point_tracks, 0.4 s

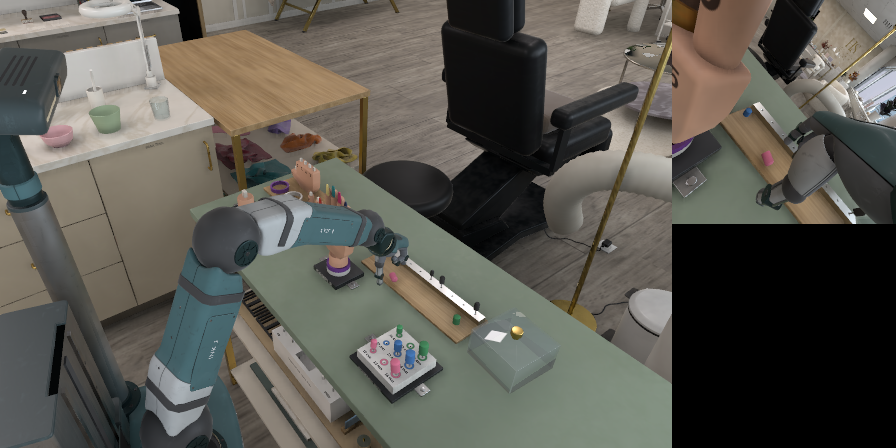R 135 111 1224, 4 79 62, 68 -47 56, 51, tips 15 2 124, 15 93 125, 6 44 74. Camera 870, -1 -81 -59
0: (392.2, 230.4, 1.150)
1: (381.6, 276.8, 1.204)
2: (399.8, 261.5, 1.244)
3: (0.015, 0.002, 0.124)
4: (0.015, 0.093, 0.125)
5: (0.006, 0.044, 0.074)

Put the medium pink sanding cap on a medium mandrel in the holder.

0: (392.1, 230.2, 1.151)
1: (385.0, 273.7, 1.212)
2: (396.3, 264.2, 1.237)
3: (0.015, 0.020, 0.124)
4: (0.015, 0.072, 0.125)
5: (0.006, 0.043, 0.074)
